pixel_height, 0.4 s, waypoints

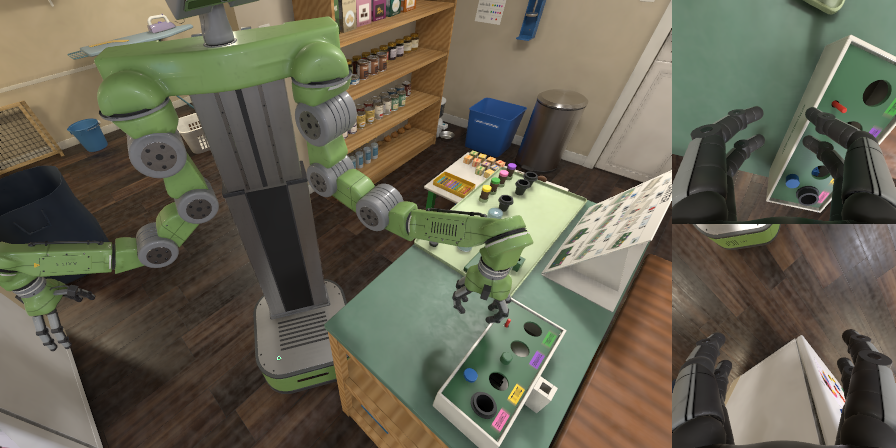R -787 747 459, 0 100 0, 13 0 -99, 126, tips 18 -74 147, 18 74 147, -18 74 147, -18 -74 147. L 295 721 430, 1 100 -1, 89 -1 -46, 46, tips 19 31 147, 18 -31 147, -18 -31 147, -18 31 146. Base. Camera 853, -5 69 72, 100 8 0

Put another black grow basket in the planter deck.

R072319106m500500500r500500500 L475264123501500500501t499501500i500499500m500499501r500500501 B500500500
